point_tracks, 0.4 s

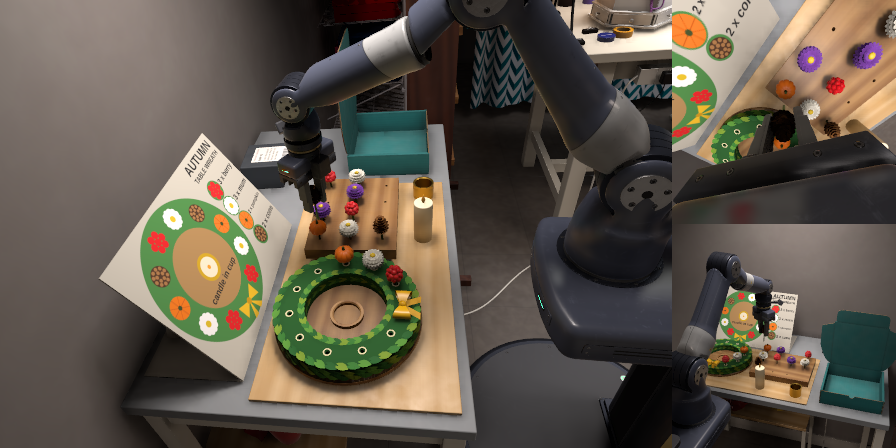R -43 -47 903, 12 75 65, 63 -56 53, 29. Base. Camera 695, -12 -76 -64
0: (304.2, 149.1, 0.825)
1: (305.8, 206.5, 0.890)
2: (321.7, 193.6, 0.916)
base: (0.000, 0.000, 0.000)

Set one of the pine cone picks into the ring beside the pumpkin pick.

0: (299.8, 177.8, 0.769)
1: (303.5, 235.5, 0.836)
2: (317.3, 223.8, 0.857)
